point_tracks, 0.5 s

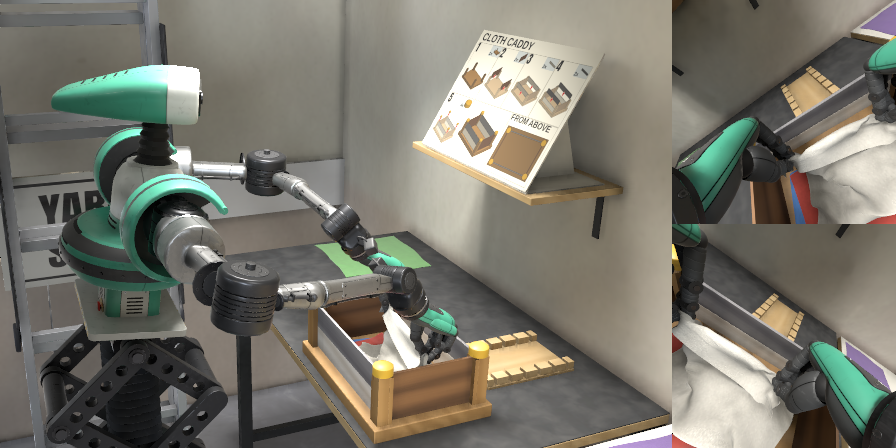R 180 256 1560, -7 90 43, 91 -12 39, 0, tips 18 41 122, 24 47 125, 6 44 123, -10 43 56, -22 42 51. L 115 175 1696, 2 96 27, -91 13 -38, 0, tips 14 -39 125, 24 -49 125, 7 -51 127, -10 -43 56, -22 -42 51. Base. Camera 1660, 2 -94 -34
0: (434.5, 301.3, 1.508)
1: (422.5, 355.0, 1.556)
2: (431.3, 353.1, 1.564)
3: (0.018, 0.041, 0.122)
4: (0.024, 0.047, 0.125)
5: (0.006, 0.044, 0.123)
6: (-0.010, 0.043, 0.056)
7: (-0.022, 0.042, 0.051)
10: (388.9, 251.3, 1.663)
11: (384.8, 306.0, 1.692)
12: (393.2, 304.4, 1.700)
13: (0.014, -0.039, 0.125)
14: (0.024, -0.049, 0.125)
15: (0.007, -0.051, 0.127)
16: (-0.010, -0.043, 0.056)
17: (-0.022, -0.042, 0.051)
base: (0.000, 0.000, 0.000)

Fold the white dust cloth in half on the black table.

0: (431.4, 308.4, 1.508)
1: (419.7, 361.5, 1.556)
2: (428.7, 359.7, 1.564)
3: (0.020, 0.071, 0.105)
4: (0.017, 0.028, 0.115)
5: (0.004, 0.030, 0.113)
7: (-0.021, 0.041, 0.051)
10: (386.4, 261.5, 1.669)
11: (382.8, 316.0, 1.697)
12: (391.2, 314.4, 1.704)
13: (0.020, -0.083, 0.100)
14: (0.017, -0.029, 0.115)
15: (0.003, -0.029, 0.112)
16: (-0.011, -0.043, 0.056)
17: (-0.021, -0.042, 0.051)
